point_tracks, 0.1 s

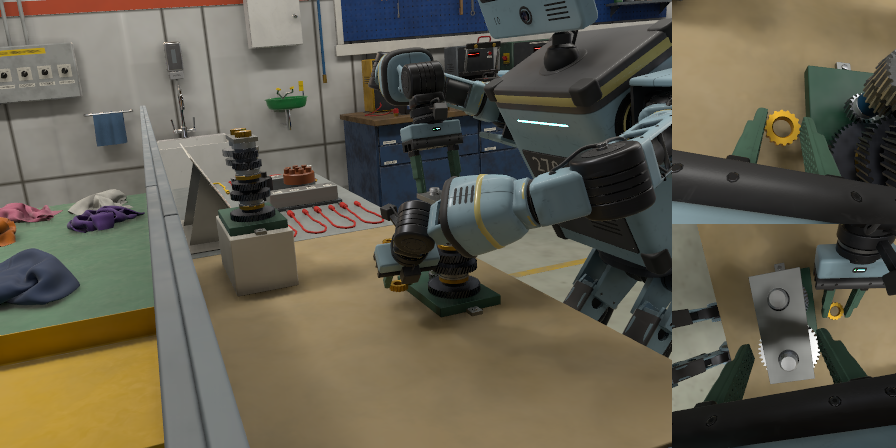R 204 -79 1179, 16 99 3, -93 16 -33, 68. L 124 111 1182, -5 51 86, 98 -13 13, 36. Base. Camera 475, -8 -96 -26
0: (428.6, 123.3, 1.176)
1: (457.3, 180.3, 1.194)
2: (418.4, 186.5, 1.165)
10: (407.1, 250.7, 1.079)
11: (411.1, 276.9, 1.186)
12: (383.9, 280.8, 1.178)
base: (0.000, 0.000, 0.000)

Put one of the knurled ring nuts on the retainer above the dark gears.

0: (419.3, 120.1, 1.219)
1: (446.0, 174.8, 1.246)
2: (410.8, 181.4, 1.209)
10: (406.9, 223.1, 1.066)
11: (406.4, 252.7, 1.173)
12: (384.8, 255.9, 1.165)
